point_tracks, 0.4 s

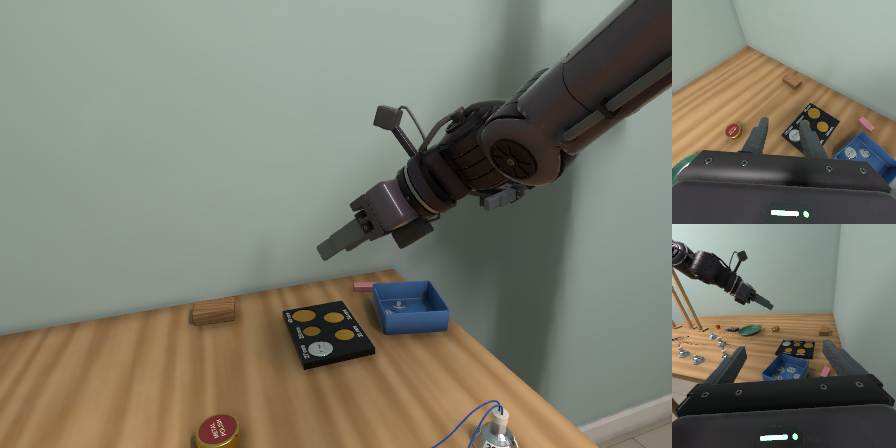R 229 -50 750, -79 30 -53, -60 -23 77, 110. L 5 26 519, -68 49 54, 55 -16 82, 44. Camera 392, -1 -95 -33
0: (498.4, 179.9, 0.814)
1: (492.0, 202.7, 0.700)
2: (432.5, 189.8, 0.800)
10: (413.5, 193.5, 0.454)
11: (352.1, 239.0, 0.546)
12: (324.9, 249.0, 0.493)

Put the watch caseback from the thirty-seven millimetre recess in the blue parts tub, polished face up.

0: (498.4, 180.0, 0.814)
1: (492.1, 202.8, 0.700)
2: (432.5, 189.8, 0.800)
10: (379.6, 238.0, 0.506)
11: (340.3, 289.8, 0.591)
12: (317.7, 307.5, 0.536)
